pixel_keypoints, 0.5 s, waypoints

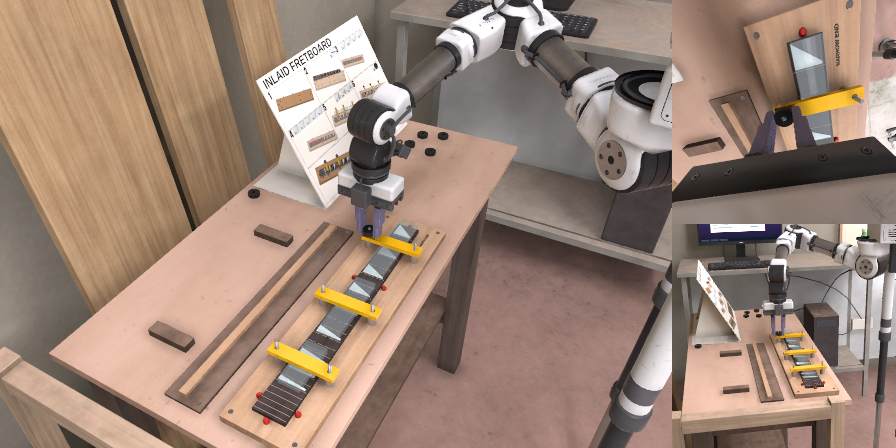R 63 7 1108, 2 79 62, 85 31 -42, 23. Base. Camera 753, -2 -79 -62

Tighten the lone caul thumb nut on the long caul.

R534425500519497503545512497 B500500500
